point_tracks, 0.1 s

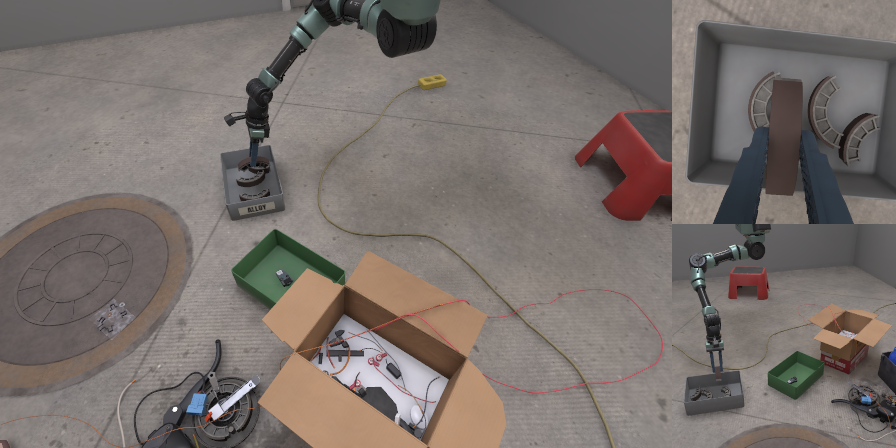R -276 -214 1214, -24 66 71, -27 -75 61, 24. Camera 967, 0 -63 -77
0: (254.7, 127.8, 1.129)
1: (252.5, 162.8, 1.200)
2: (250.7, 154.2, 1.227)

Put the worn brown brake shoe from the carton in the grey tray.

0: (257.3, 138.4, 1.180)
1: (255.0, 170.4, 1.255)
2: (253.9, 163.7, 1.276)
